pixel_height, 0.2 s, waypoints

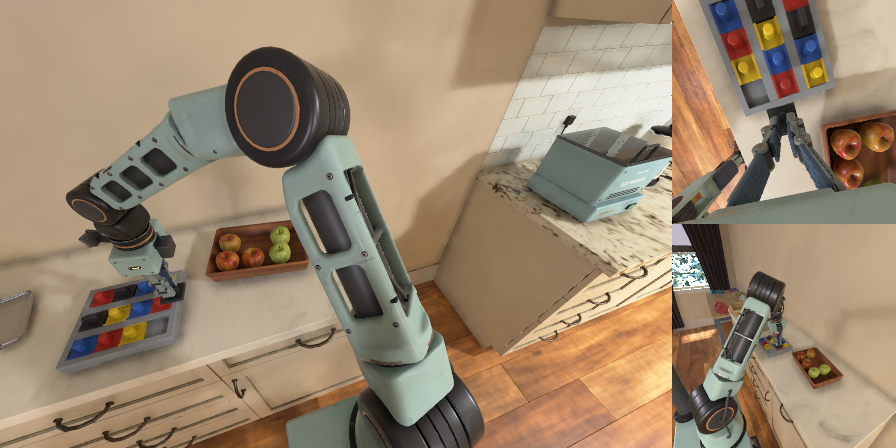R -396 507 330, -15 99 7, -25 -10 96, 11. Base. Camera 637, 0 68 73, 100 0 0

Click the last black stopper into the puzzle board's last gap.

R146305118500495501489 B500500500
